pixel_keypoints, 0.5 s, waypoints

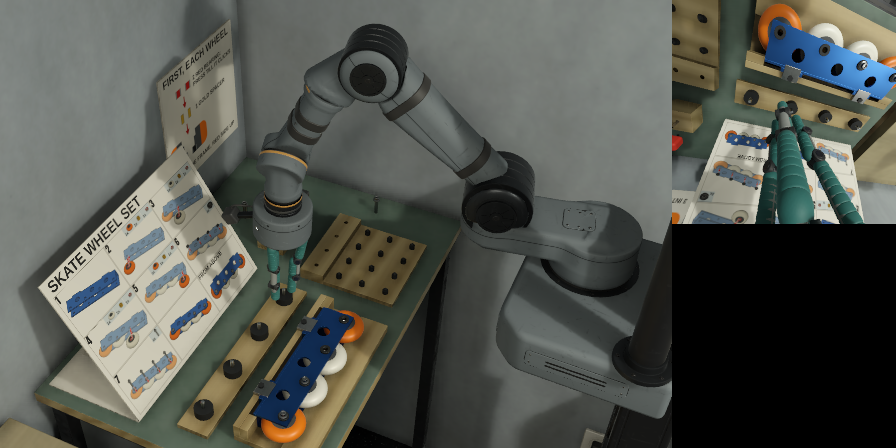R -100 111 1665, -6 73 69, 57 59 -57, 24. Base. Camera 1304, 1 -75 -66

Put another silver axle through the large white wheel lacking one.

R425414574414471570428491575
